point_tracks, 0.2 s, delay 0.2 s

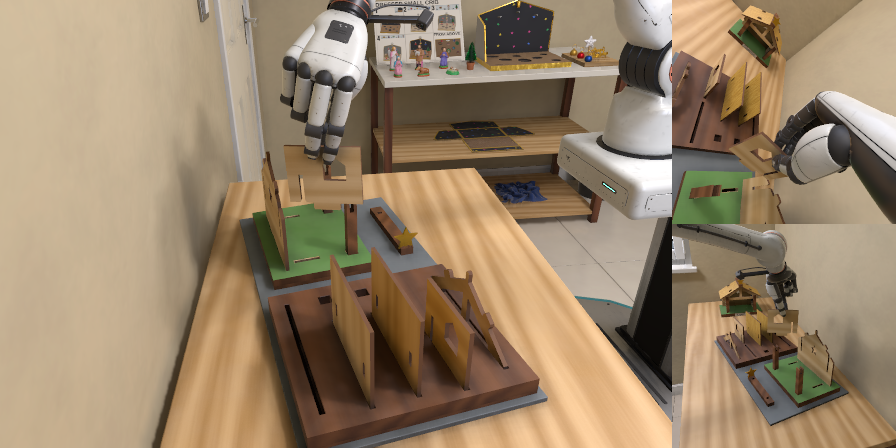R -19 -115 804, -23 87 44, -18 40 -90, 1, tips 21 54 176, 33 76 178, 9 77 177, -15 61 79, -31 60 72. Base. Camera 533, -4 -88 -48
0: (341.5, 67.7, 0.752)
1: (324.1, 144.9, 0.814)
2: (321.3, 148.7, 0.795)
3: (0.021, 0.054, 0.176)
4: (0.033, 0.076, 0.178)
5: (0.009, 0.077, 0.177)
6: (-0.015, 0.061, 0.079)
7: (-0.031, 0.060, 0.072)
base: (0.000, 0.000, 0.000)

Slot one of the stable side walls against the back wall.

0: (322.5, 58.0, 0.780)
1: (306.2, 136.0, 0.830)
2: (306.9, 138.9, 0.812)
3: (0.023, 0.067, 0.172)
4: (0.032, 0.070, 0.175)
5: (0.008, 0.070, 0.175)
6: (-0.015, 0.062, 0.079)
